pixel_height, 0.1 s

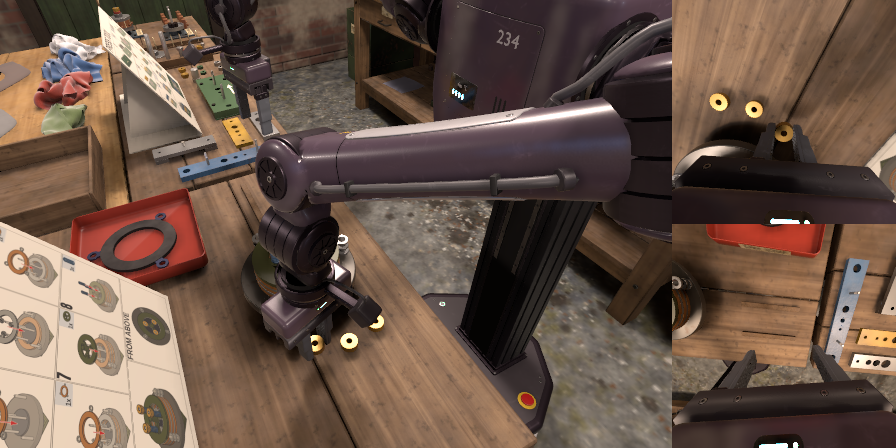R -176 365 728, 0 100 0, -60 1 80, 80. L -52 494 307, 0 100 0, -69 0 -72, 24. Base. Camera 537, -3 66 75, 100 5 0

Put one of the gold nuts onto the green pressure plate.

R255119172 L310321092500492500476
